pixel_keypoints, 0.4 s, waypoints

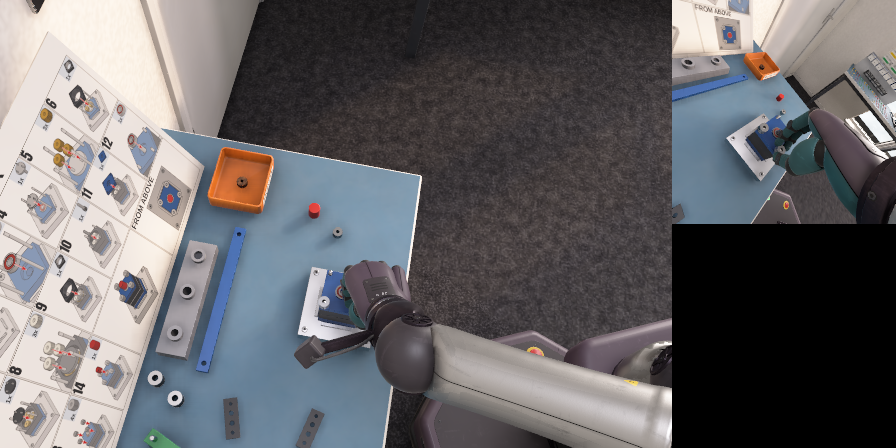R 30 117 851, -6 42 91, -18 -90 40, 8, tips 17 36 125, 23 58 125, 6 59 126, -10 43 56, -22 42 51. Base. Camera 925, 6 -42 -91

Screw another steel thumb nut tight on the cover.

R529581500523642499518608501t500496500i500504500m500503499r499500499l501499500 B500500500
